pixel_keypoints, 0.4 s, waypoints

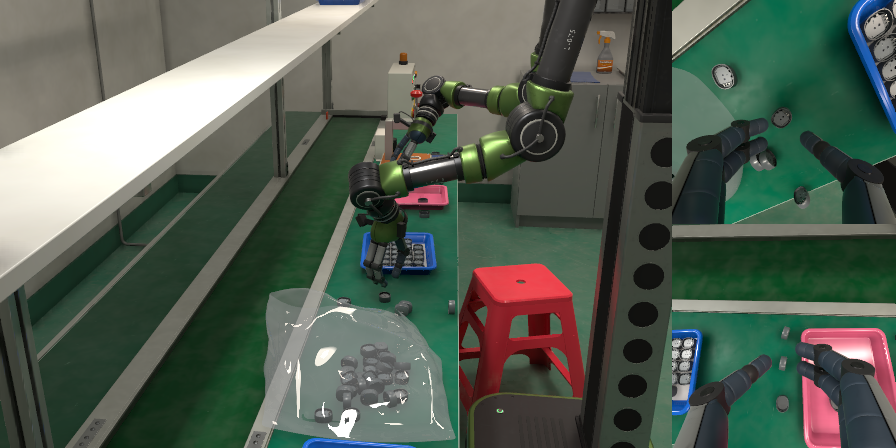R 173 -168 2099, -51 80 32, 2 -36 93, 26, tips 0 -22 145, 12 21 147, -12 21 147. L 114 113 1624, 1 93 36, 70 -26 66, 34, tips 0 26 145, 12 -25 146, -12 -25 146. Base. Camera 749, -2 -93 -36

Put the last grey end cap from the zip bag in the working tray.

R583358500560415498559406502t500500500i500500500m500500500 L544523508554592508541604509t500500501i500500500m500500500 B500500500
